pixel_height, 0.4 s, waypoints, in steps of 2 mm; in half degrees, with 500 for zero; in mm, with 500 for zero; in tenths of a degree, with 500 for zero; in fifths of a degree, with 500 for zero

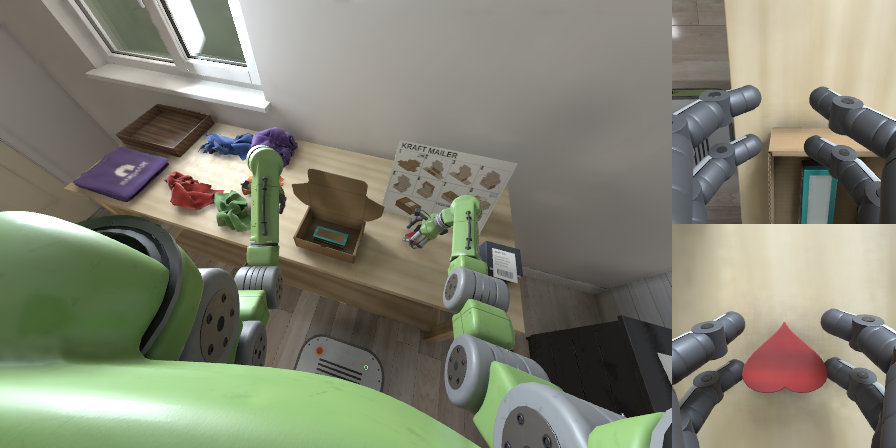R 300 781 445, -38 91 17, 41 0 91, 47, tips 18 -32 147, 18 31 147, -18 35 147, -18 -35 147. L -223 646 453, -16 99 6, 33 0 94, 30, tips 19 23 146, 18 -23 147, -18 -23 147, -18 22 146. Base. Head 17 57. Camera 1621, 0 84 54, 100 0 0

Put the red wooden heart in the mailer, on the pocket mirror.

R404231450500500500501t500499500i500500500m500486498r500514497 L272213488500500500501t500500500i500500500m500500500r500500500 B500500500
